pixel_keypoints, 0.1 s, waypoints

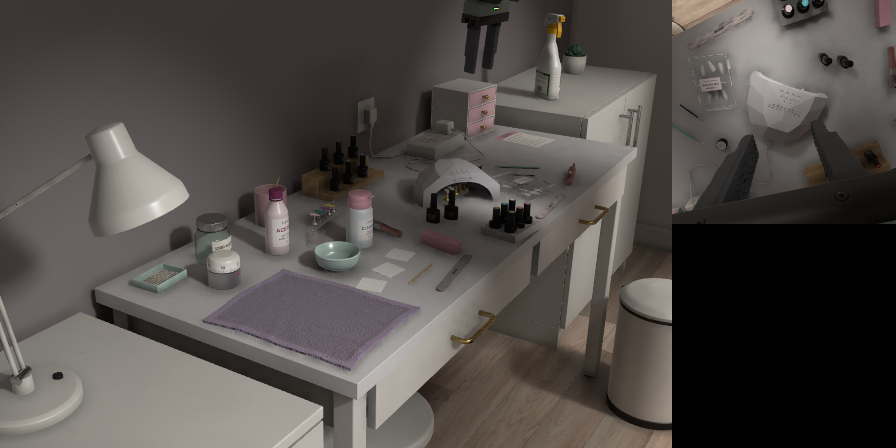R 318 -353 1885, -6 90 43, -71 27 -65, 55. Camera 709, 0 -93 -38

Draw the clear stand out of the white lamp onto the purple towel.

R643182485644260486624265495
